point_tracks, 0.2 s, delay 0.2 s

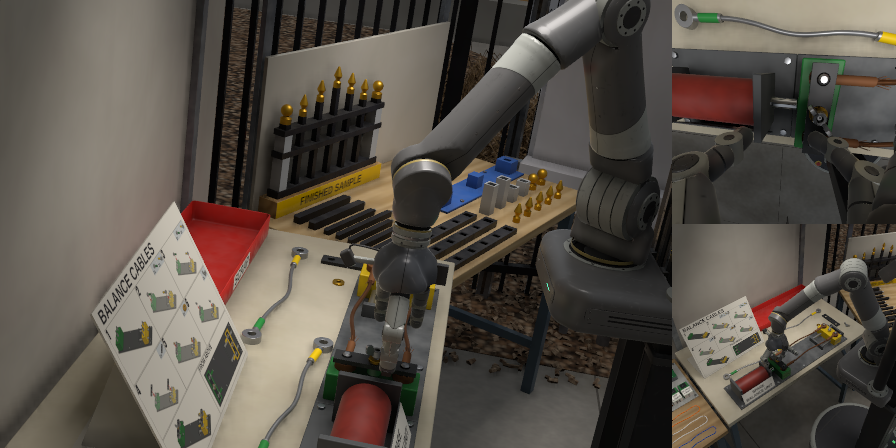R 87 198 1635, -15 96 24, 13 -22 97, 66, tips 0 -50 176, 30 124 157, 0 40 178, -30 125 157. Camera 1751, 13 -92 -38
0: (403.0, 276.5, 1.606)
1: (387.9, 358.4, 1.594)
2: (392.4, 339.7, 1.677)
3: (0.000, -0.050, 0.176)
4: (0.030, 0.124, 0.157)
5: (0.000, 0.040, 0.178)
6: (-0.030, 0.125, 0.157)

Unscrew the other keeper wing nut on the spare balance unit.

0: (383.8, 269.4, 1.623)
1: (368.6, 351.6, 1.605)
2: (374.9, 331.4, 1.699)
5: (0.000, 0.051, 0.178)
